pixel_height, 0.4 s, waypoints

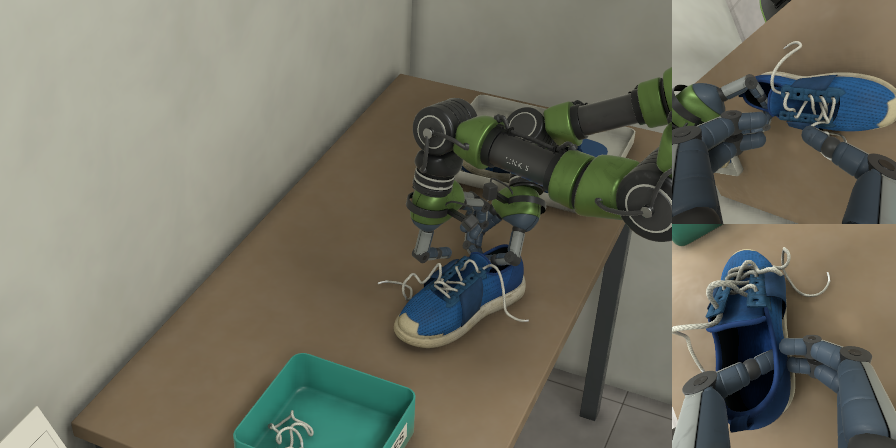R 226 1160 1480, -57 75 -33, -49 2 87, 1, tips 0 -11 128, 12 4 130, -12 9 132. L 186 1075 1418, 39 89 25, -73 46 -51, 34, tips 0 26 130, 12 -25 131, -12 -25 131. Base. Camera 1213, -1 59 81, 100 1 0

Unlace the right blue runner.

R477265048500499502499t500515491i500491494m500485491 L468255119480500504487t500491500i500507500m500507500 B500500500
